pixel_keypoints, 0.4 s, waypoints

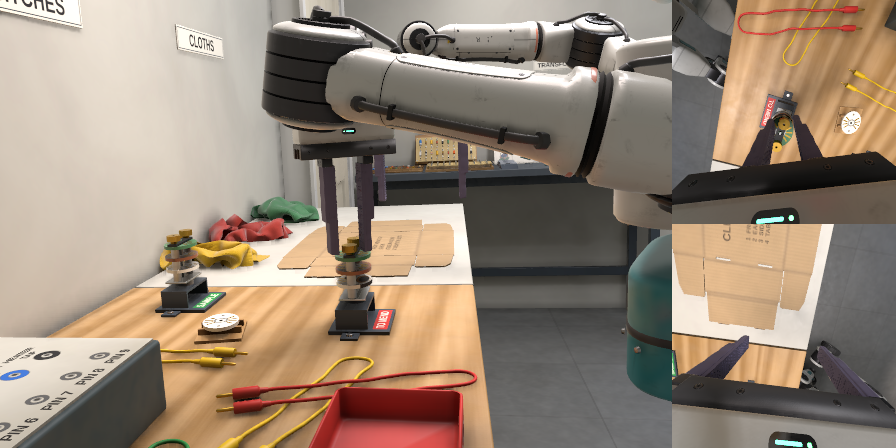R 152 -56 1133, 6 98 17, 98 -3 -18, 128. L 18 26 874, 6 98 17, -96 10 -26, 34. Base. Camera 294, -6 -98 -17

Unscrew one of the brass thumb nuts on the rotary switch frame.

R582349500 L508396500505528505519526495 B500500500
